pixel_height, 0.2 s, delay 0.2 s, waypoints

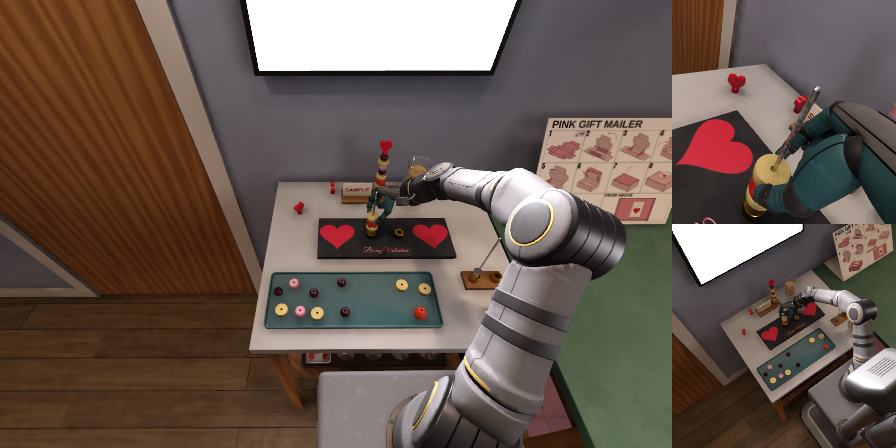R 100 591 536, -38 90 -19, -45 0 89, 17, tips 13 19 104, 12 59 106, 6 37 56. Base. Head -1 50. Camera 696, 0 76 65, 100 0 0

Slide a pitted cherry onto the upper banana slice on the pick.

R373214104500500500508t500496500i500506500m500500502 B500499499 E499500
